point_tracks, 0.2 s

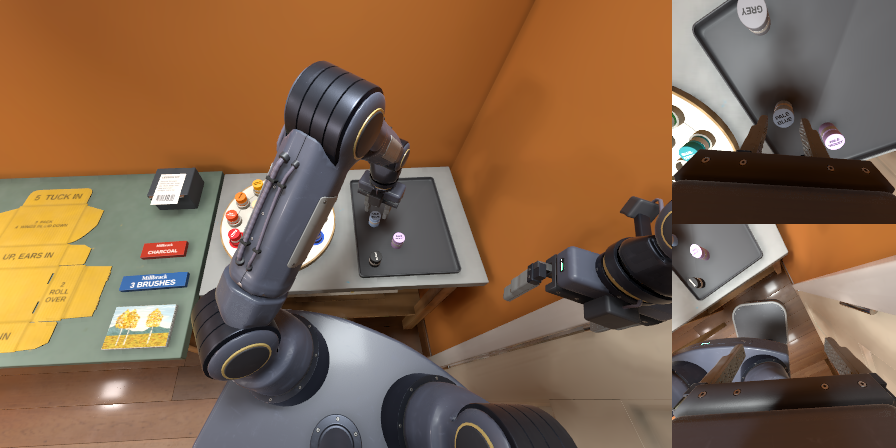R 321 123 413, 0 53 85, 93 32 -20, 110. L 116 -39 797, 0 53 85, 88 40 -25, 44. Base. Head 22 58. Camera 729, 0 -53 -85
0: (624.6, 276.8, 0.311)
1: (506.7, 290.3, 0.426)
2: (602.3, 323.9, 0.400)
10: (381.6, 181.9, 0.695)
11: (386.1, 213.9, 0.789)
12: (365.6, 205.1, 0.805)
base: (0.000, 0.000, 0.000)
head: (0.386, 1.015)

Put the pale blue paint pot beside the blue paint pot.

0: (624.4, 276.7, 0.311)
1: (506.7, 290.2, 0.426)
2: (602.2, 323.8, 0.400)
10: (381.0, 184.6, 0.703)
11: (385.5, 216.0, 0.797)
12: (365.2, 207.3, 0.813)
head: (0.385, 1.014)
